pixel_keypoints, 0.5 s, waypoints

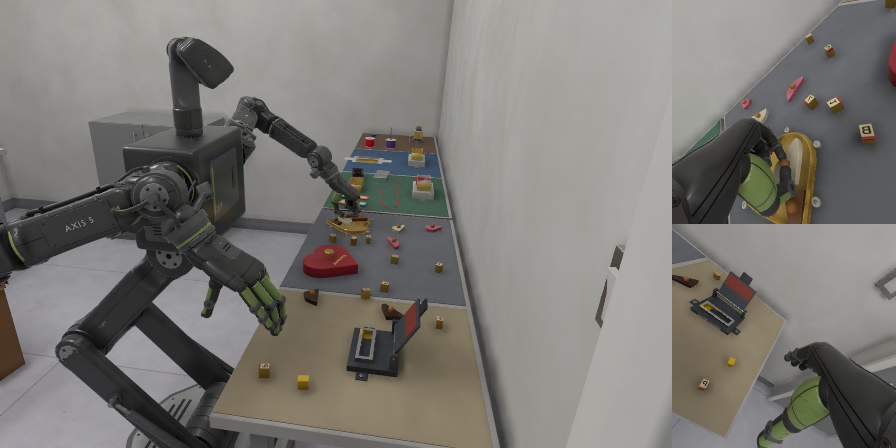R -146 142 714, -3 93 38, 99 9 -14, 96, tips 15 -12 123, 21 106 124, 4 106 125, -13 107 122, -28 104 102. L 36 -20 1549, -3 93 37, -96 -13 25, 3, tips 18 -34 106, 18 -58 108, 6 -45 63, -10 -42 56, -22 -41 51. Base. Camera 611, 3 -92 -38

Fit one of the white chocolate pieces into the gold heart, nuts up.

R402530500372628500442641500t500500500 L511446504507496503511496505t501494497i501506497m500500500r500500500l500500500 B500500500
